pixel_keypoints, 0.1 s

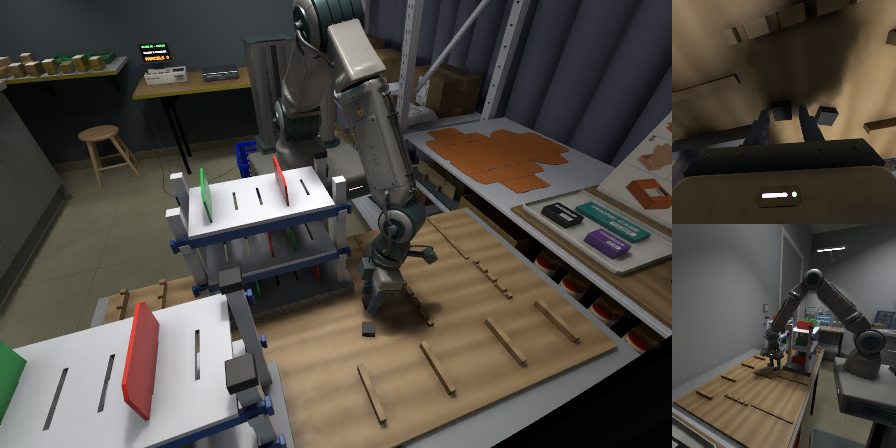R 76 167 688, -20 78 59, 16 62 -77, 42. Base. Camera 1420, -1 -78 -63

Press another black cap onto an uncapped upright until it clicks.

R547556509529596508536630509
